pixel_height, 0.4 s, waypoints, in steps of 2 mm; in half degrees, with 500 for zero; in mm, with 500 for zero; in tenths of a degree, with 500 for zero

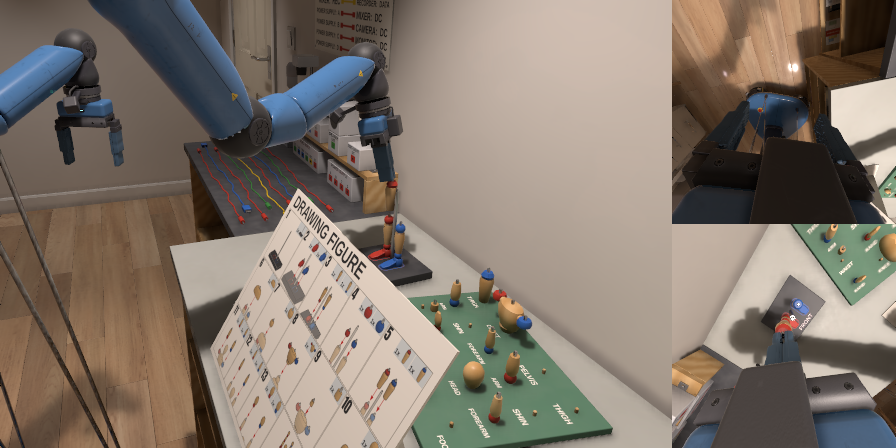R 114 342 1013, 24 97 -9, -35 0 -94, 4. L -505 345 1070, 0 100 0, 100 0 -1, 94. Base. Camera 1325, 1 41 91, 100 -3 0

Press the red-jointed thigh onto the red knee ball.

R385178487500500500496 L093157490 B500500500
